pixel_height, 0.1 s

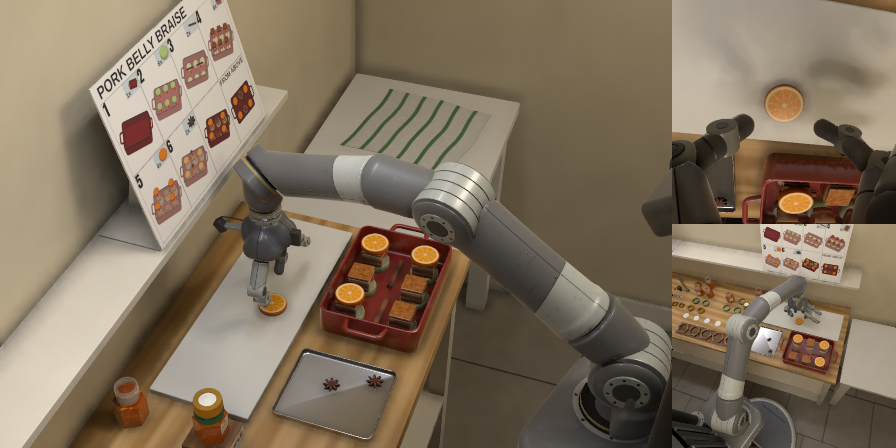R -140 1295 1354, 1 100 3, 28 -3 96, 63, tips 0 -44 169, 30 125 157, 0 43 171, -30 122 159. Base. Camera 1376, -1 65 76, 100 1 0

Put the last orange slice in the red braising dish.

R271290059500500499501t500500500i500500500m500499500r500503497 B500500500
